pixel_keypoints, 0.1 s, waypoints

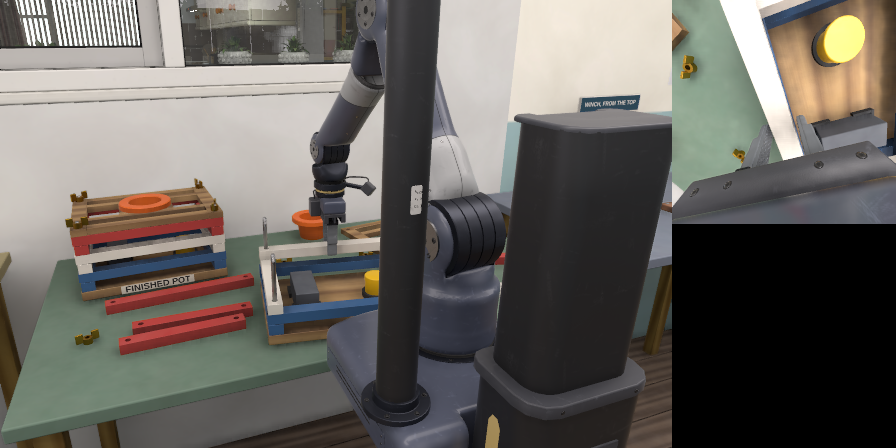R -14 49 1160, 0 94 34, 20 33 -92, 38. Base. Camera 549, 0 -94 -34

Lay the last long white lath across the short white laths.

R497429487495500488501513488 B500499500
